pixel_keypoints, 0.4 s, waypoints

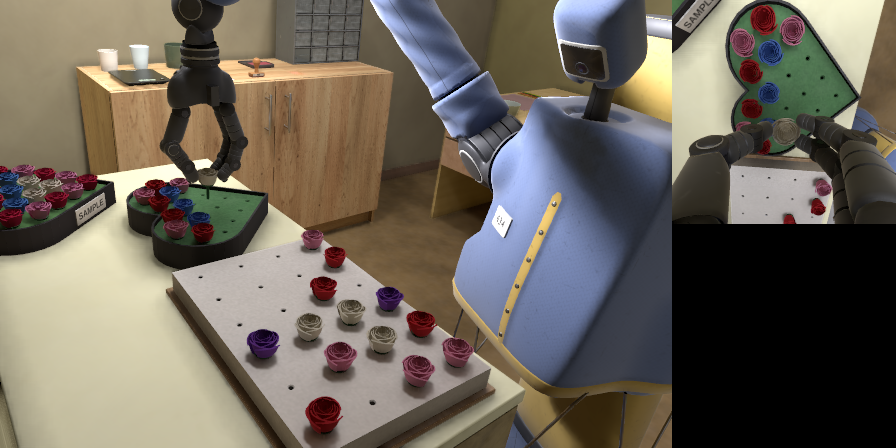R -226 -95 921, -6 89 45, 80 -22 56, 28, tips 0 -25 176, 15 25 178, -15 25 178. Base. Camera 1256, 8 -89 -44

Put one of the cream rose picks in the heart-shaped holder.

R366318510362423515378418506t500508497i500494499m500494499 B500500500
